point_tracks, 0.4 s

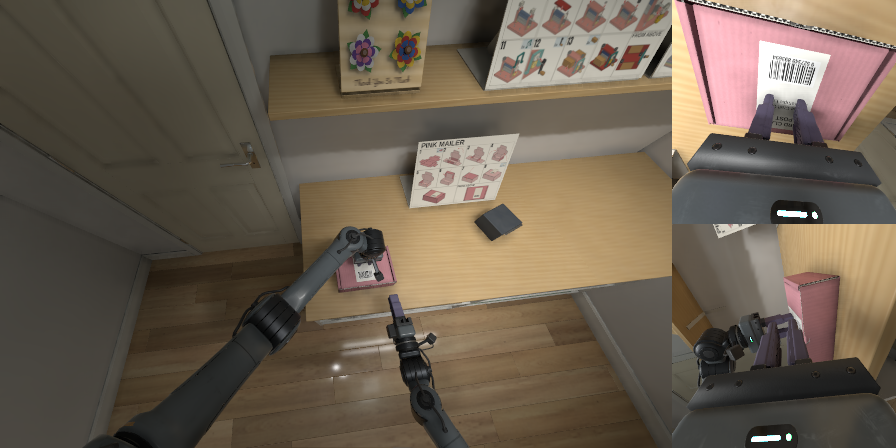R 195 257 762, -14 -79 60, 2 60 80, 14. L 107 144 854, -1 42 91, -99 12 -6, 30. Base. Head 0 63. Camera 910, 0 -45 -89
0: (403.6, 337.0, 0.690)
1: (393.3, 296.7, 0.749)
2: (391.5, 300.1, 0.776)
10: (367.3, 251.0, 0.745)
11: (356.6, 261.5, 0.853)
12: (369.5, 259.9, 0.856)
base: (0.000, 0.000, 0.000)
head: (0.001, 1.101)

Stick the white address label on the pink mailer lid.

0: (403.1, 336.3, 0.692)
1: (392.9, 296.1, 0.750)
2: (391.1, 299.4, 0.777)
10: (367.2, 250.1, 0.742)
11: (356.4, 260.7, 0.850)
12: (369.4, 259.1, 0.852)
